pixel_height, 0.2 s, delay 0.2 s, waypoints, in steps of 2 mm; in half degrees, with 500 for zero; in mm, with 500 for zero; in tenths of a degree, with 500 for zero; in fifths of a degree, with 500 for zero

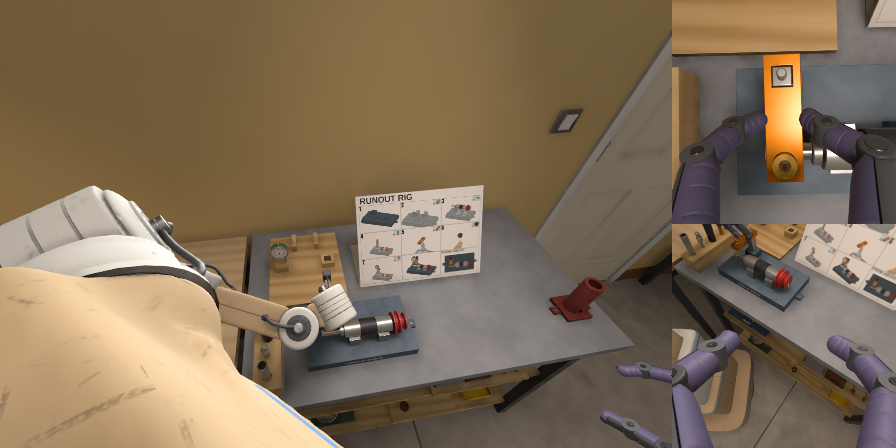R 403 447 129, -54 60 59, 74 0 67, 71, tips 0 -45 146, 0 44 146. L -24 673 389, -8 88 47, 99 0 17, 23, tips 0 20 145, 0 -20 146. Base. Head 47 43. Camera 1612, 0 68 73, 100 0 0

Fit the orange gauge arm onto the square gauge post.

R622394583501501499501t500499500i500500500 L326311469499501500508t500505501i500495500 B500500500
